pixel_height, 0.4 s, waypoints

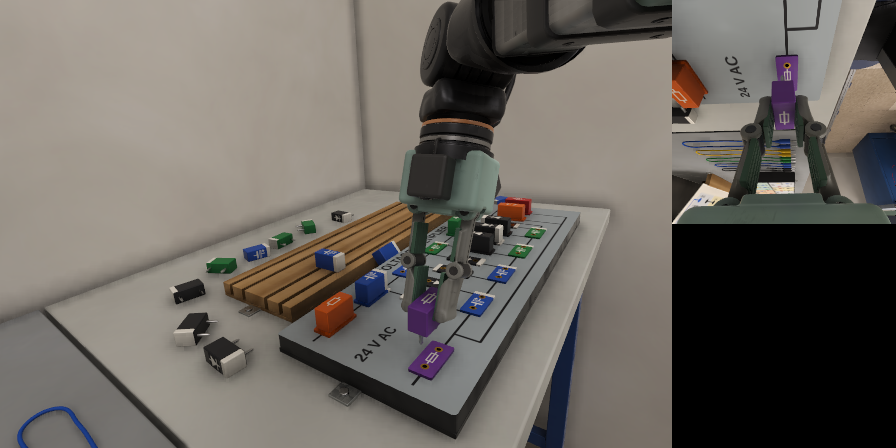R 72 177 309, -22 94 -25, 76 1 -65, 19. Base. Camera 256, -3 30 95, 100 9 0

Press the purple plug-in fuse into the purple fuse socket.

R433316064498499500481
